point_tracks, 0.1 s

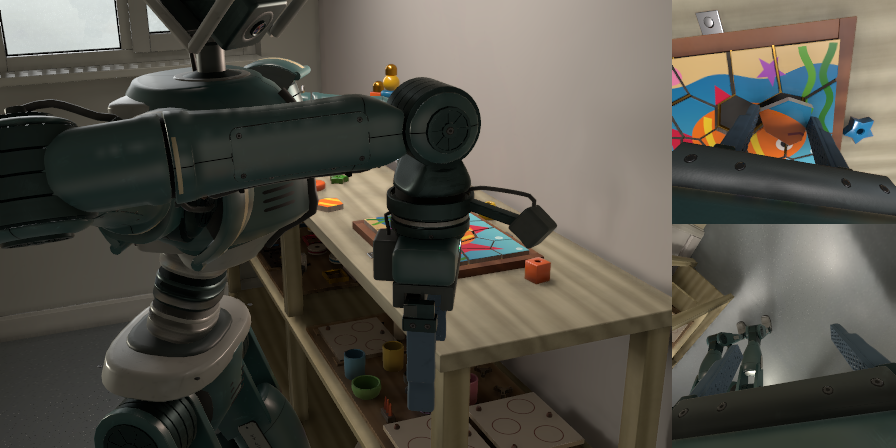R 80 116 675, 3 94 33, -21 33 -92, 110. L 158 -38 1682, 3 94 34, 1 -34 94, 60. Base. Camera 597, -3 -94 -33
0: (428.8, 227.1, 0.635)
1: (434.1, 323.7, 0.735)
2: (419.5, 397.9, 0.615)
10: (408.5, 151.2, 1.641)
11: (406.8, 199.4, 1.720)
12: (409.5, 211.3, 1.645)
base: (0.000, 0.000, 0.000)

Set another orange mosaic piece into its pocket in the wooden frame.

0: (428.5, 227.4, 0.635)
1: (433.7, 323.9, 0.735)
2: (419.2, 398.2, 0.615)
10: (411.6, 156.9, 1.640)
11: (408.0, 205.1, 1.717)
12: (414.2, 216.6, 1.646)
